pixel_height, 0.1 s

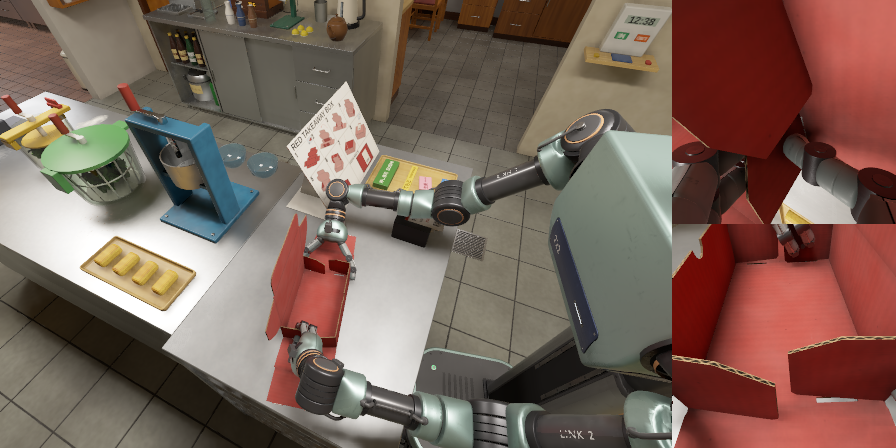R -37 772 476, -16 50 -85, -98 -1 19, 126, tips 0 -76 143, 12 78 142, -12 76 144. L -100 766 288, -28 72 63, -42 50 -76, 0, tips 0 8 144, 12 -7 147, -12 -7 146. Base. Camera 796, -1 76 65, 100 1 0

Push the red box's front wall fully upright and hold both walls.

R325271023500500500495t500520508i500486507m500480508 L298336025500500499500t500498500i500510495m500507497 B500500500
